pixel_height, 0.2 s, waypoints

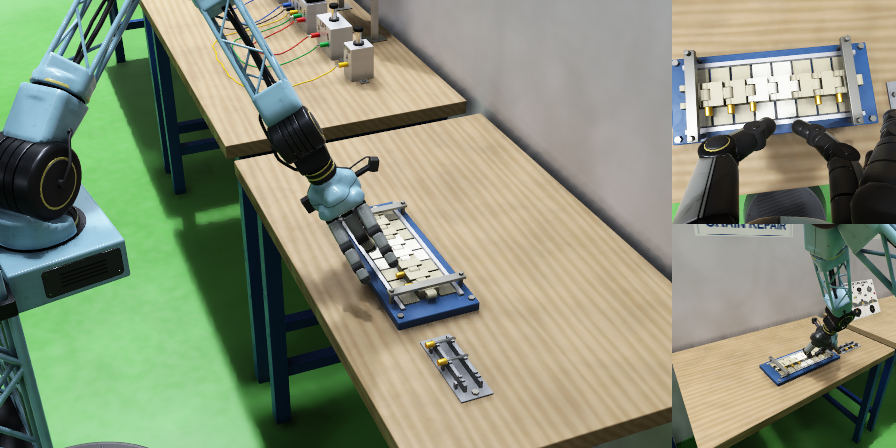R 39 1047 1549, 46 88 10, 20 1 -98, 21, tips 0 -23 176, 30 124 157, 0 21 178, -30 124 157. Base. Camera 1138, -1 55 84, 100 2 0

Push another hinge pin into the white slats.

R374246103499497498499t500500500i500500500m500500500r500500500 B500500500
